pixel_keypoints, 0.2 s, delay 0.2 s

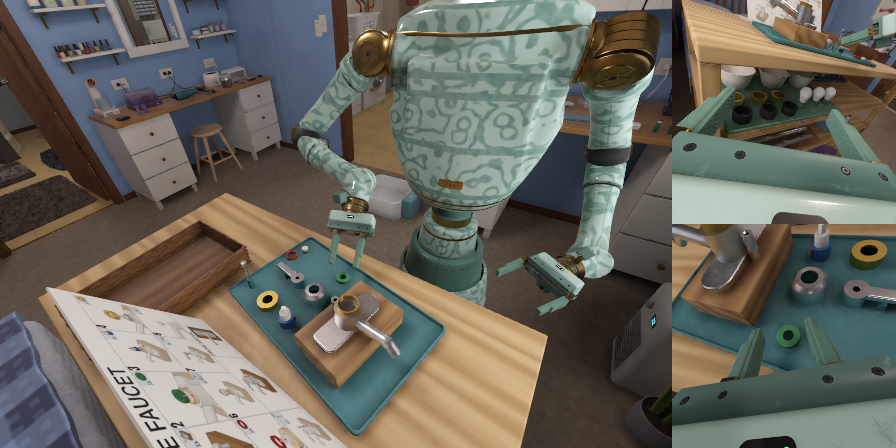R 20 90 726, -20 94 -26, -95 -12 29, 49. L 437 156 712, -93 32 -17, -34 -60 73, 110. Base. Camera 567, -8 -79 -61

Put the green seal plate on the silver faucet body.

R516492504521564504494558504 L722570500
